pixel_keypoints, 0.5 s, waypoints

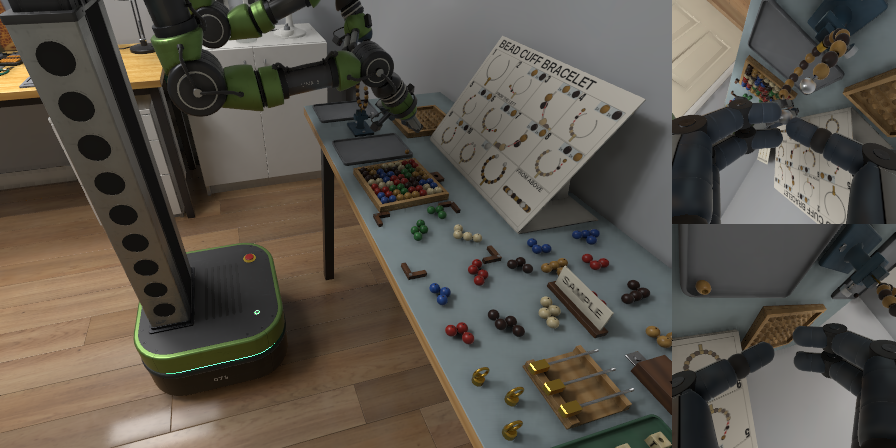R 165 -272 1001, 18 4 98, -74 -65 16, 15, tips 0 -16 129, 12 15 131, -12 15 130. L 75 -414 1034, 13 99 -8, 69 -3 73, 2, tips 0 10 129, 12 -11 132, -12 -8 130. Base. Camera 1308, 0 -77 -63

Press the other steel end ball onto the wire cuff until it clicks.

R562316501566346501558337500t500501500i500500500m500500500 L522214498531279495526277501t500499500i500502499m500500500 B500500500
